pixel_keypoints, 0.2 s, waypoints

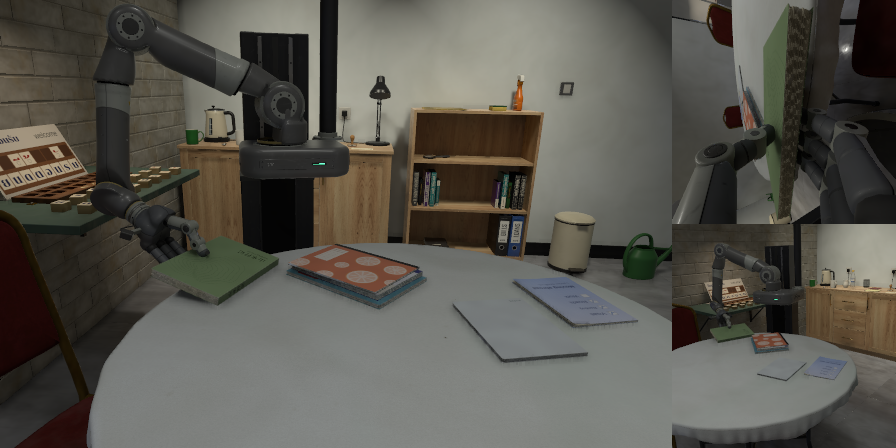R -328 79 1095, 82 55 -19, -43 80 42, 14, tips 0 -22 175, 30 15 178, 0 15 177, -30 15 178. Base. Camera 434, 2 -96 -29

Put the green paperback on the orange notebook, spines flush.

R324481486364517489362526484t500527487i500484493m500485494r500482493 B500500500
